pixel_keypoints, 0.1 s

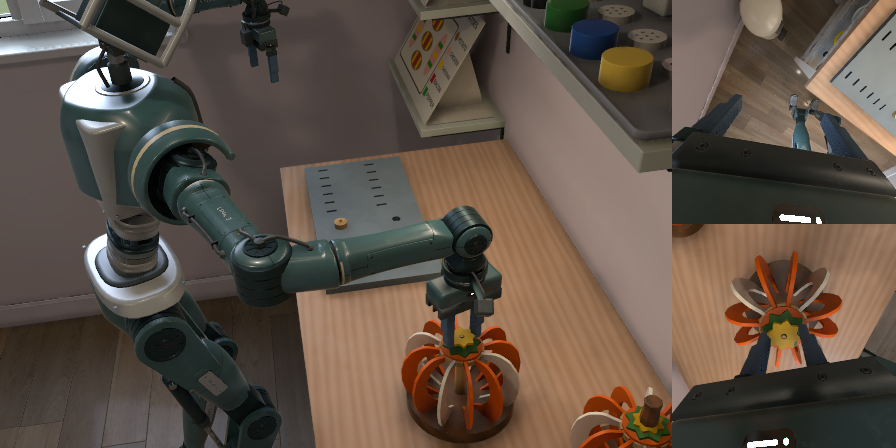R 206 179 1220, 7 80 59, -91 30 -30, 40. L -184 -396 1915, 7 80 59, 50 48 -72, 110. Base. Camera 1902, -7 -81 -59

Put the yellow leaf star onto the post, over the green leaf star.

R626583503630663499618670508 B500500500
